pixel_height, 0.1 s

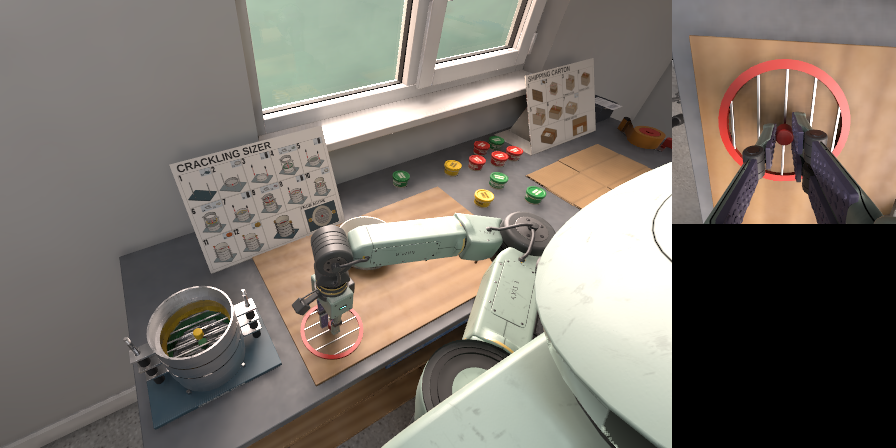R -6 700 411, 0 100 0, -53 0 85, 16. Base. Camera 736, 0 69 73, 100 0 0

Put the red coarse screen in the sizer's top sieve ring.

R331321042500500500492 B500500500
